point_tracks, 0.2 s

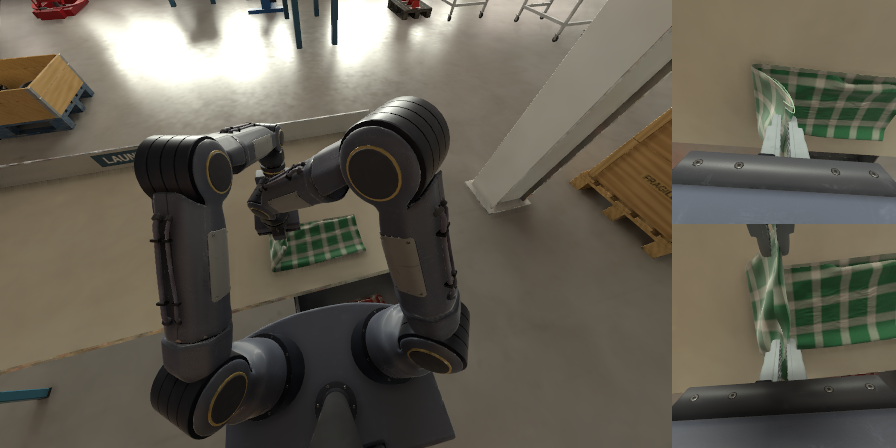R -160 31 681, -8 38 92, 98 -14 14, 6. L -182 -65 740, -1 72 69, 98 -12 14, 7. Base. Head -12 57. Camera 1569, 0 -54 -84
0: (275.7, 217.5, 0.570)
1: (277.8, 233.8, 0.679)
2: (286.6, 232.6, 0.683)
10: (273.4, 171.4, 0.657)
11: (284.0, 202.9, 0.742)
12: (275.7, 203.8, 0.738)
base: (0.000, 0.000, 0.000)
head: (-0.202, 1.002)

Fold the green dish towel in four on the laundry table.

0: (276.3, 217.5, 0.569)
1: (278.0, 233.9, 0.678)
2: (287.1, 232.6, 0.682)
10: (273.9, 171.3, 0.656)
11: (284.3, 202.9, 0.742)
12: (276.1, 203.7, 0.738)
base: (0.000, -0.047, -0.045)
